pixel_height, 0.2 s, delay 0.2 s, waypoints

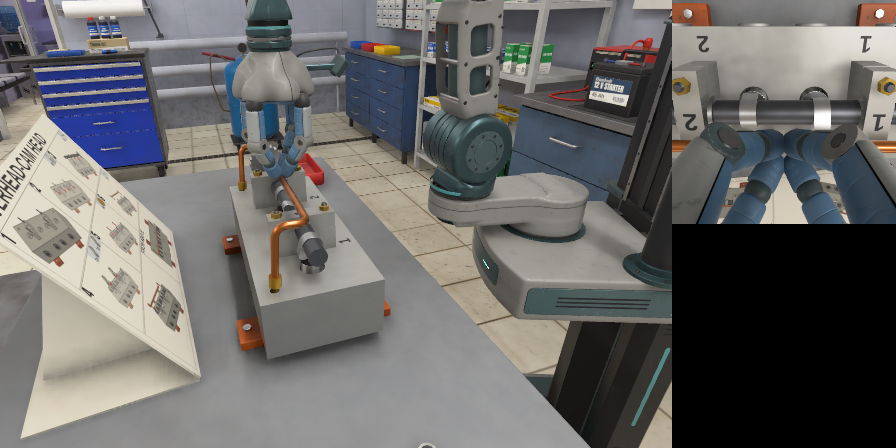R -91 210 597, -1 100 -1, -45 -1 -89, 4, tips 0 -11 158, 11 0 159, 0 12 159, -12 0 158. Base. Camera 413, -1 47 88, 100 3 0

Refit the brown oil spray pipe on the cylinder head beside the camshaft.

R272164202501500499496t500536473i453500454m500451455r548500456 B500500500
